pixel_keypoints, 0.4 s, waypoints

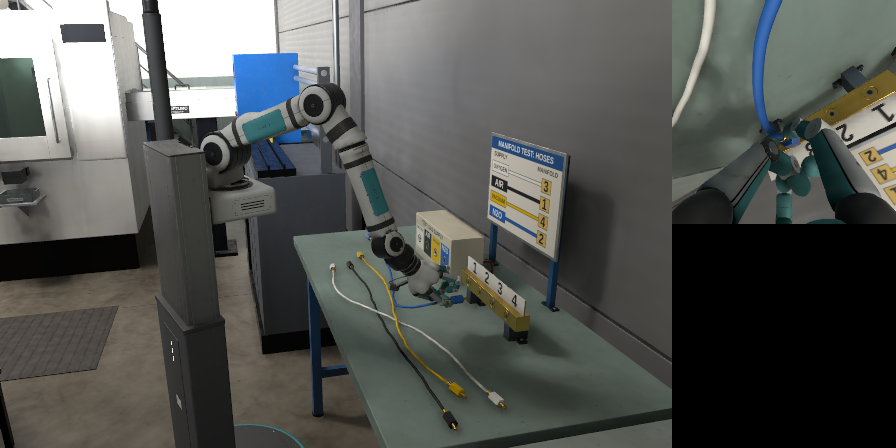R 312 212 1564, 70 62 35, 69 -72 -7, 38, tips 0 28 100, 10 -1 145, 16 21 108, -16 22 108, -12 -2 145. Base. Camera 776, -2 -95 -30

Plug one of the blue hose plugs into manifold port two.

R589574542609621541622600541t500500500i483501489m499500500r499500500l514502491 B500500500
